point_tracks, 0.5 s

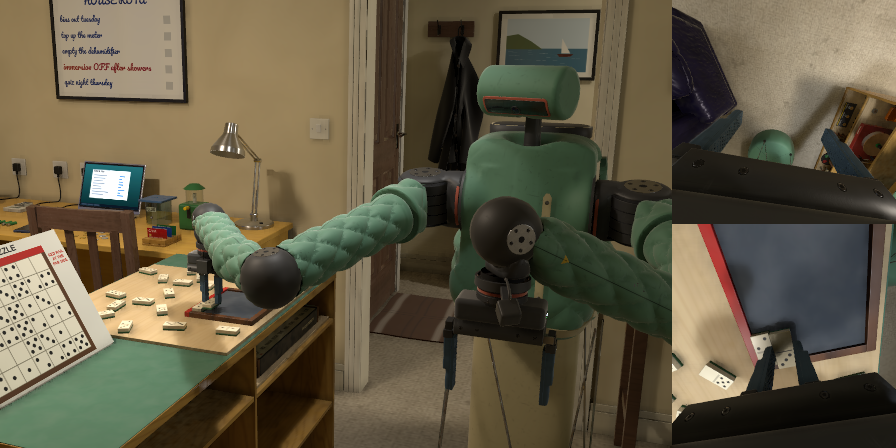R -323 192 1838, 0 97 23, 95 8 -32, 26. L 210 212 925, -1 97 22, -93 -9 35, 110. Base. Camera 652, 1 -98 -22
0: (209.2, 252.4, 1.811)
1: (203.0, 295.9, 1.846)
2: (218.7, 297.8, 1.831)
10: (500.6, 298.0, 0.898)
11: (446.2, 377.1, 0.948)
12: (546.7, 393.7, 0.902)
base: (0.000, 0.000, 0.000)

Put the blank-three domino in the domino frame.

0: (208.6, 256.4, 1.813)
1: (199.5, 299.4, 1.849)
2: (220.2, 302.2, 1.830)
10: (500.6, 298.1, 0.898)
11: (446.1, 377.1, 0.947)
12: (546.6, 393.8, 0.902)
